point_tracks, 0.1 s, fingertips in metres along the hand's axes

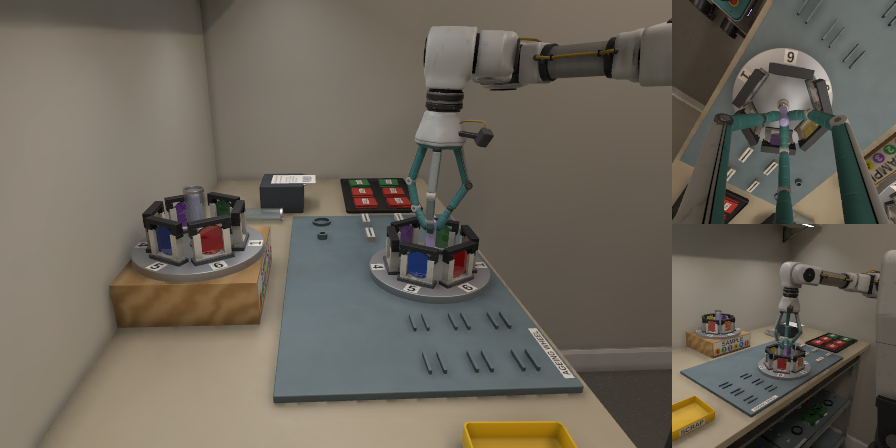R 172 3 825, -2 93 36, -98 5 -19, 9, tips 0 -11 198, 10 6 199, -9 6 199. Base. Camera 414, 0 -93 -37
0: (437.4, 158.7, 0.782)
1: (438.4, 224.0, 0.828)
2: (423.0, 224.8, 0.822)
3 thumb: (0.000, -0.011, 0.198)
4 index: (0.010, 0.006, 0.199)
5 middle: (-0.009, 0.006, 0.199)
base: (0.000, 0.000, 0.000)

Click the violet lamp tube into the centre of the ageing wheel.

0: (437.3, 158.0, 0.782)
1: (435.8, 223.5, 0.827)
2: (425.3, 224.1, 0.823)
3 thumb: (0.000, -0.012, 0.198)
4 index: (0.011, 0.006, 0.199)
5 middle: (-0.010, 0.006, 0.199)
